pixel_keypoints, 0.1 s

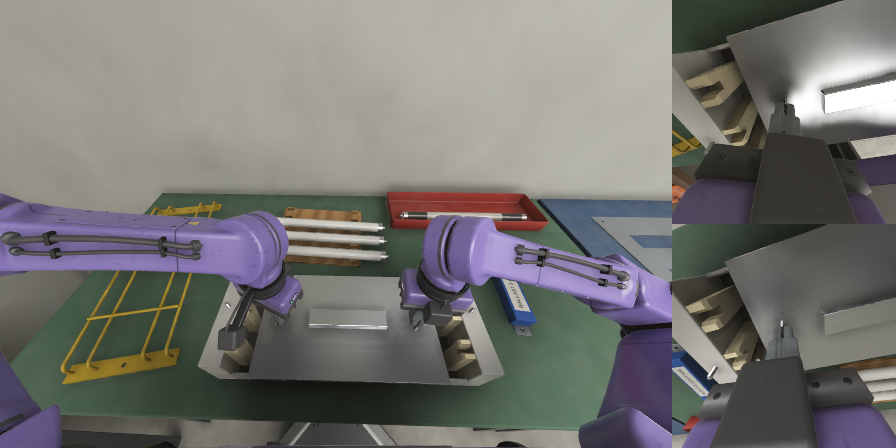R 153 174 429, 0 70 72, -99 -8 8, 3. L -107 171 434, 0 69 72, 90 31 -30, 3. Base. Head 0 46. Camera 489, 0 -70 -72

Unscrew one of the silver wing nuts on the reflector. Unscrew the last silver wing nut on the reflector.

R600588494584633504576639487 L429584494447632505439633486 E499500
